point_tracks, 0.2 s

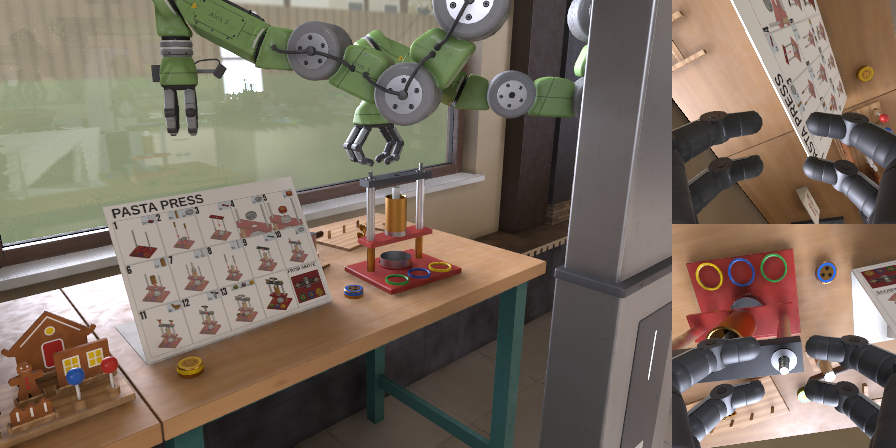R 90 -137 1245, 2 96 27, -88 15 -45, 30, tips 18 -23 131, 18 23 130, -18 23 131, -18 -23 131. L -301 -175 1057, 1 96 27, 21 26 -94, 29, tips 19 23 131, 18 -23 131, -18 -23 131, -18 23 130. Base. Camera 509, -2 -96 -28
0: (373.4, 111.9, 1.212)
1: (382.7, 163.3, 1.256)
2: (364.5, 165.4, 1.233)
3: (0.018, -0.023, 0.131)
4: (0.018, 0.023, 0.130)
5: (-0.018, 0.023, 0.131)
6: (-0.018, -0.023, 0.131)
10: (177.8, 71.6, 1.024)
11: (182.5, 135.9, 1.033)
12: (183.9, 133.3, 1.080)
13: (0.019, 0.023, 0.131)
14: (0.018, -0.023, 0.131)
15: (-0.018, -0.023, 0.131)
16: (-0.018, 0.023, 0.130)
base: (0.000, 0.000, 0.000)

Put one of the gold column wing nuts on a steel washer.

0: (372.9, 103.2, 1.207)
1: (382.4, 155.0, 1.251)
2: (364.2, 157.1, 1.228)
4: (0.018, 0.023, 0.131)
10: (177.7, 71.7, 1.025)
11: (182.4, 136.0, 1.034)
12: (183.8, 133.4, 1.080)
15: (-0.018, -0.022, 0.131)
